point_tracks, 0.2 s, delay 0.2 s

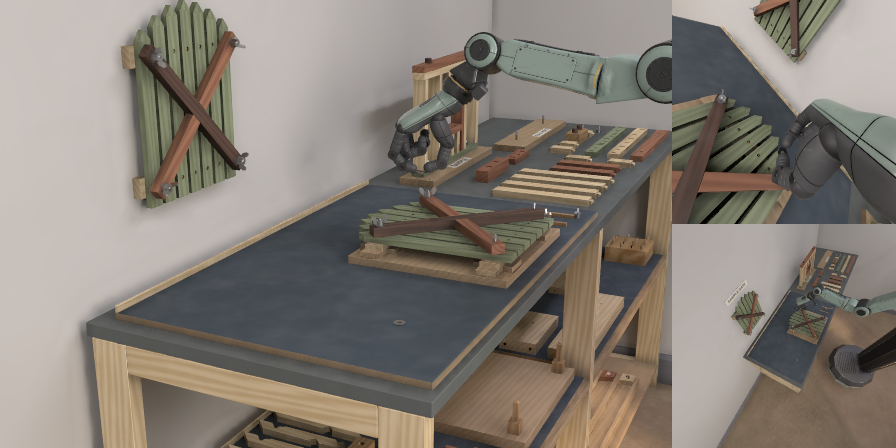R 164 -100 1823, 2 95 30, -99 -3 15, 3, tips 22 40 129, 24 71 131, 8 53 78, -14 51 70. Base. Camera 580, -2 -96 -29
0: (419.6, 111.4, 1.787)
1: (425.0, 172.2, 1.821)
2: (413.2, 172.0, 1.824)
3: (0.022, 0.040, 0.129)
4: (0.024, 0.071, 0.131)
5: (0.008, 0.053, 0.078)
6: (-0.014, 0.051, 0.070)
base: (0.000, 0.000, 0.000)

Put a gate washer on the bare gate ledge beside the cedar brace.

0: (418.5, 112.5, 1.791)
1: (423.3, 173.2, 1.825)
2: (413.1, 173.0, 1.828)
3: (0.023, 0.044, 0.127)
4: (0.025, 0.068, 0.129)
base: (-0.007, 0.000, 0.014)
